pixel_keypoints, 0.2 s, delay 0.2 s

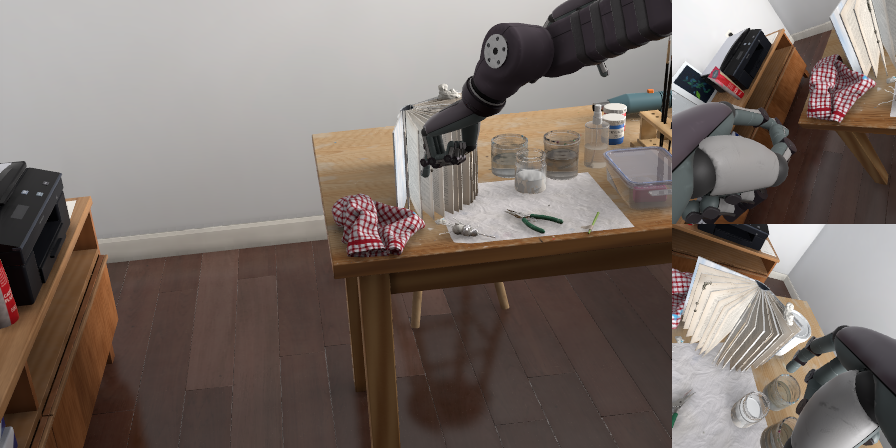R 441 -295 1675, 8 90 43, -76 -22 61, 82, tips 15 -25 137, 15 109 141, 7 35 80, -8 32 71, -22 32 63. L 193 -66 1394, 8 90 43, 76 22 -61, 0, tips 35 -90 106, 29 -117 140, 5 -32 68, -9 -29 62, -21 -30 58. Camera 1524, -8 -90 -43

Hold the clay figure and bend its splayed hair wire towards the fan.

R725197499736298502703286495t500517502i500478500m500500500r500500500l500499501 L611343519619451518610446519t499501500i500500500m500500500r500500499l500500499
